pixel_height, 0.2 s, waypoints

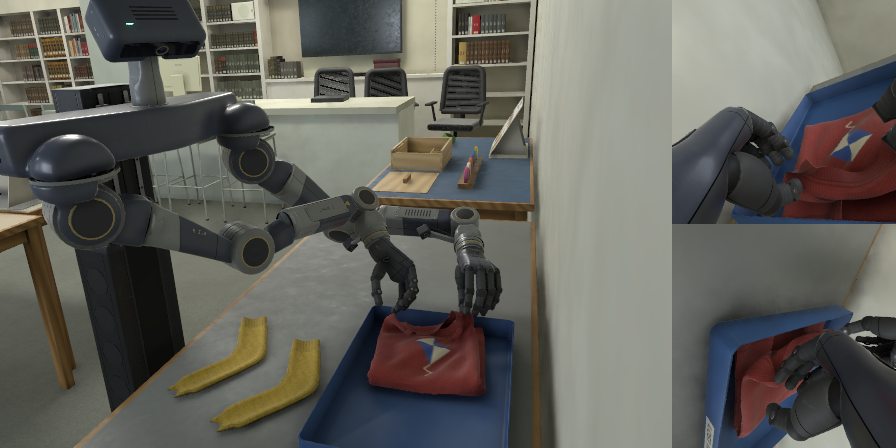R 82 519 985, -23 51 -83, 88 48 4, 23, tips 15 28 124, 21 65 125, 4 66 125, -13 66 121, -28 68 109. L 239 521 952, -19 82 -54, -11 53 84, 22, tips 15 -28 124, 21 -65 126, 4 -66 125, -12 -66 121, -28 -67 109. Base. Camera 599, -2 32 95, 100 5 0

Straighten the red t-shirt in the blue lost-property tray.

R386293103510500497500t500500500i500501500m500500500r500500500l500500500 L466298099506500498501t500500500i500500500m500500500r500500500l500500500 B500500500
